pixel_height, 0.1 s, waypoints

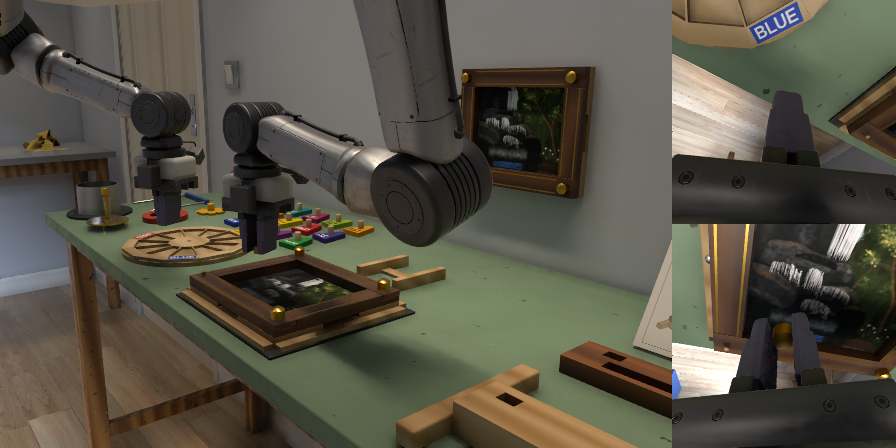R -116 238 872, 0 100 -1, 89 0 -46, 17. L -286 225 996, 0 100 0, 88 0 -48, 0. Base. Camera 325, 0 23 97, 100 0 0

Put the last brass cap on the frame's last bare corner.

R202245082501499499491 L168216099500500501500 B500500500
